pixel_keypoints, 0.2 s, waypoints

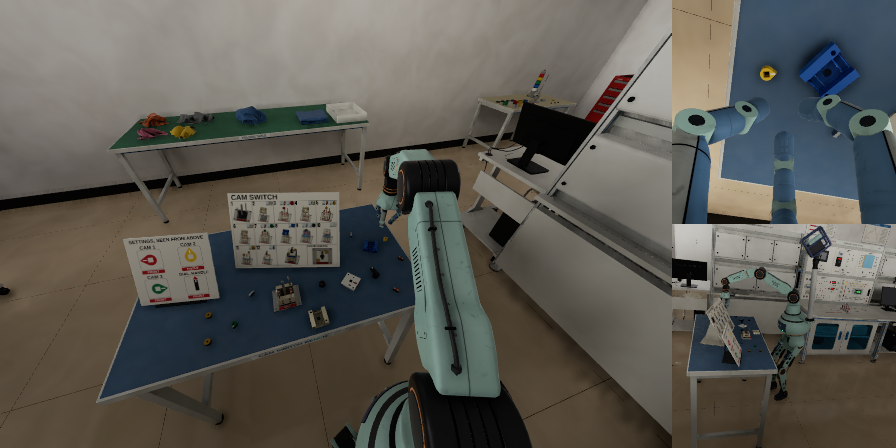R 204 -10 937, 0 74 67, -100 2 -3, 28, tips 0 -22 147, 19 11 146, -19 11 147. Base. Camera 748, 0 -74 -68

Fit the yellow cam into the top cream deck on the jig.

R554479569553509567546511560t500500500i500500500m500500500 B500500500
